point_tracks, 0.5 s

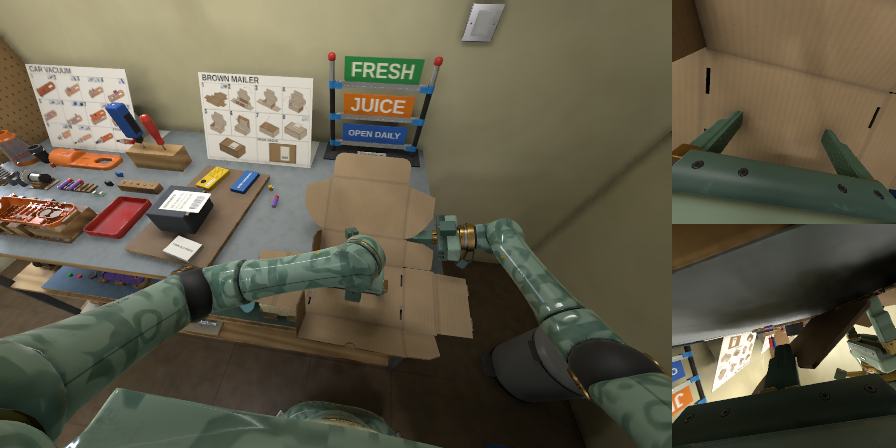R 189 35 621, -94 2 35, -22 74 -63, 0. L 43 154 570, 4 44 90, 99 13 -11, 110. Base. Head 8 50. Camera 1336, 0 -64 -77
0: (456.7, 236.2, 0.579)
1: (406.3, 233.4, 0.627)
2: (406.1, 239.3, 0.614)
10: (354.6, 274.4, 0.462)
11: (379.5, 290.5, 0.563)
12: (326.7, 281.8, 0.577)
base: (0.000, 0.000, 0.000)
head: (0.140, 0.874)

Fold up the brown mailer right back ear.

0: (459.7, 246.0, 0.546)
1: (406.0, 247.3, 0.587)
2: (406.8, 254.1, 0.574)
10: (354.4, 276.4, 0.470)
11: (379.0, 292.0, 0.571)
12: (326.8, 283.3, 0.585)
